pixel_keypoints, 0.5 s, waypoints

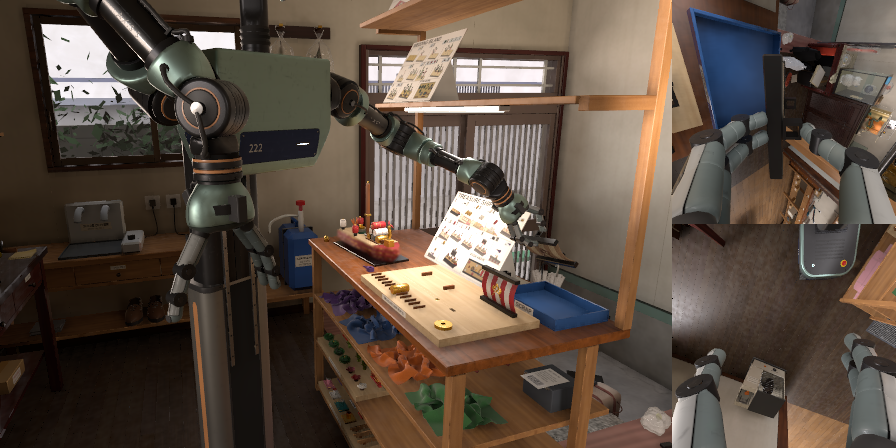R -144 89 617, 1 97 24, 66 -18 72, 126, tips 0 -75 146, 12 74 147, -12 74 147. L 576 32 1346, 70 66 27, 66 -74 11, 33, tips 0 26 145, 12 -25 146, -12 -24 147. Base. Camera 593, -1 -97 -24

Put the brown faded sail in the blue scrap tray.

R384466500340625501433578501 L674479482704513480697528481t500483495i500511497m500513496 B500500500
